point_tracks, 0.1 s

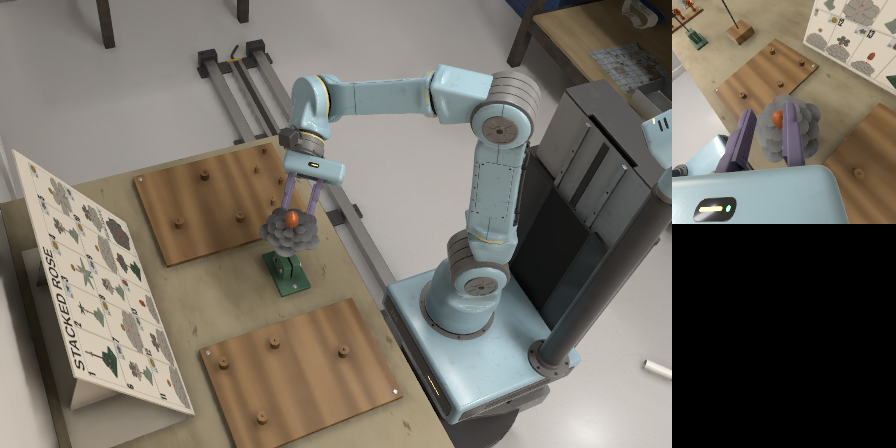R -79 -35 1258, -25 95 -21, -97 -24 4, 32. Camera 1166, 11 -60 -79
0: (306.3, 137.2, 1.284)
1: (303.2, 206.1, 1.257)
2: (273.6, 198.8, 1.259)

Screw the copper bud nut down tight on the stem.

0: (292.9, 132.7, 1.273)
1: (305.1, 202.5, 1.259)
2: (274.5, 200.9, 1.254)
